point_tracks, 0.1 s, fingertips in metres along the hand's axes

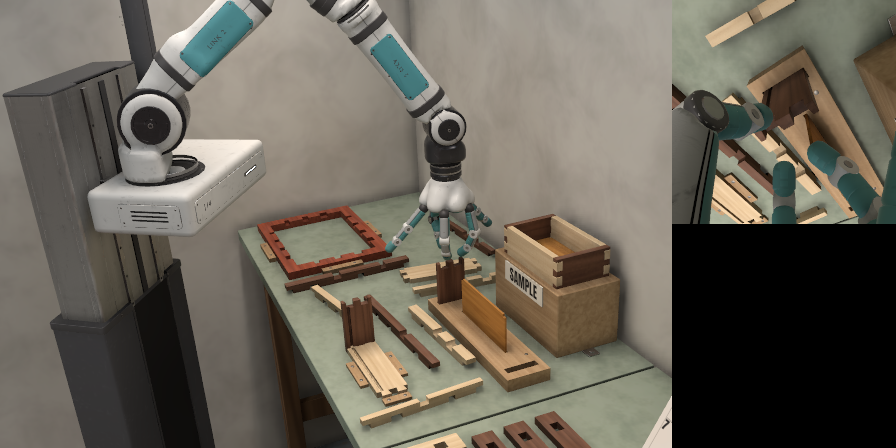R 224 46 1493, 9 92 38, 37 33 -87, 37, tips 0 -27 146, 113 -37 129, 15 22 147, -15 22 146, -112 -36 130. Camera 787, -10 -92 -39
0: (445.6, 189.8, 1.447)
1: (440.7, 241.2, 1.518)
2: (455.0, 251.4, 1.468)
3 thumb: (0.000, -0.027, 0.146)
4 index: (0.113, -0.037, 0.129)
5 middle: (0.015, 0.022, 0.147)
6 ring: (-0.015, 0.022, 0.146)
7 little: (-0.112, -0.036, 0.130)

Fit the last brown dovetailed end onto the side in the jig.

0: (447.1, 193.4, 1.451)
1: (442.9, 244.0, 1.523)
2: (455.8, 254.8, 1.473)
3 thumb: (0.000, -0.027, 0.147)
5 middle: (0.015, 0.021, 0.146)
6 ring: (-0.015, 0.021, 0.146)
7 little: (-0.113, -0.037, 0.130)
